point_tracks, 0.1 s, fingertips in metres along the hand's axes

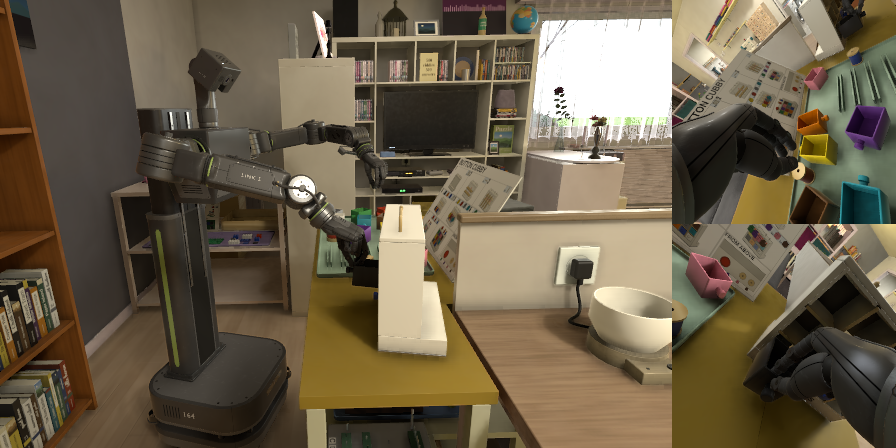R 42 86 898, 15 96 25, 97 -10 -20, 0, tips 13 34 104, 20 44 106, 5 45 105, -9 36 47, -18 35 43. L 137 -134 1367, 10 98 16, -56 -7 82, 6, tips 12 -31 104, 20 -48 105, 5 -49 105, -8 -34 55, -18 -33 50. Base. Camera 1200, -2 -96 -27
0: (346.0, 210.2, 0.868)
1: (349.0, 261.2, 0.900)
2: (357.6, 260.5, 0.896)
3 thumb: (0.013, 0.034, 0.104)
4 index: (0.020, 0.044, 0.106)
5 middle: (0.005, 0.045, 0.105)
6 ring: (-0.009, 0.036, 0.047)
7 little: (-0.018, 0.035, 0.043)
10: (371.2, 149.6, 1.348)
11: (371.9, 184.6, 1.377)
12: (376.7, 184.5, 1.356)
13 thumb: (0.012, -0.031, 0.104)
14 index: (0.020, -0.048, 0.105)
15 middle: (0.005, -0.049, 0.105)
16 ring: (-0.008, -0.034, 0.055)
17 little: (-0.018, -0.033, 0.050)
base: (0.000, 0.000, 0.000)

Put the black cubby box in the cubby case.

0: (345.4, 210.5, 0.870)
1: (349.2, 261.5, 0.901)
2: (357.8, 260.8, 0.897)
3 thumb: (0.015, 0.048, 0.099)
4 index: (0.018, 0.036, 0.102)
5 middle: (0.004, 0.039, 0.101)
10: (371.3, 149.7, 1.348)
11: (372.0, 184.6, 1.377)
12: (376.7, 184.6, 1.356)
13 thumb: (0.012, -0.030, 0.104)
